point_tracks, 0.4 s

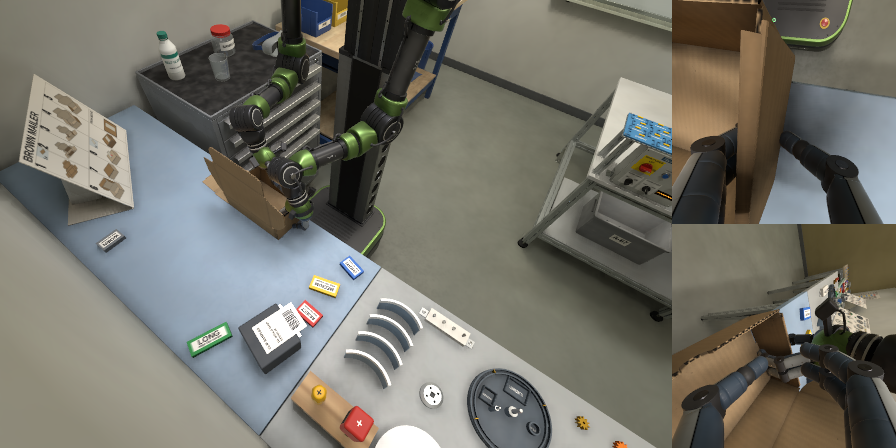R -164 -116 987, 55 83 10, 37 -13 -92, 34, tips 0 -26 145, 12 25 147, -12 25 146. L -138 2 1014, -26 44 86, 79 60 -7, 6, tips 0 3 144, 12 -19 146, -12 -21 145. Base. Camera 1711, 7 -57 -82
0: (262.5, 155.3, 0.975)
1: (282.3, 188.9, 1.012)
2: (285.8, 184.9, 0.963)
3: (0.000, -0.026, 0.145)
4: (0.012, 0.025, 0.147)
5: (-0.012, 0.025, 0.146)
10: (298.7, 205.8, 0.911)
11: (296.3, 226.0, 1.013)
12: (290.0, 221.2, 1.015)
13: (0.000, 0.003, 0.144)
14: (0.012, -0.019, 0.146)
15: (-0.012, -0.021, 0.145)
base: (0.000, 0.000, 0.000)

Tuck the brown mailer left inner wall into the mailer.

0: (262.7, 156.6, 0.975)
1: (282.6, 190.1, 1.012)
2: (287.2, 185.5, 0.964)
3: (0.000, -0.025, 0.145)
5: (-0.012, 0.024, 0.147)
10: (298.7, 205.9, 0.911)
11: (295.5, 225.6, 1.014)
12: (290.8, 221.9, 1.015)
13: (0.000, 0.002, 0.143)
14: (0.012, -0.015, 0.145)
15: (-0.012, -0.018, 0.145)
